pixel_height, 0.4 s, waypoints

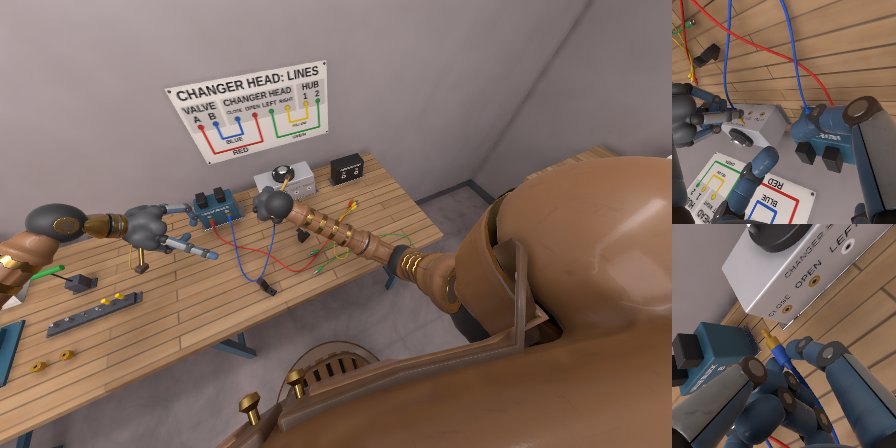R -264 683 580, -37 71 60, 26 70 -67, 0, tips 0 27 138, 16 1 182, 0 -22 94, -13 0 180. L -458 597 404, 39 79 48, -50 62 -60, 26, tips 0 23 163, 146 0 158, 0 -22 163, -146 0 157. Base. Camera 808, 0 81 58, 100 0 0

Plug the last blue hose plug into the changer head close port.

R273208069500502489500t500508484i490499495m500500509r509501495 L192229211500500500501t500500500i499500500m500499500r499500499 B500500500
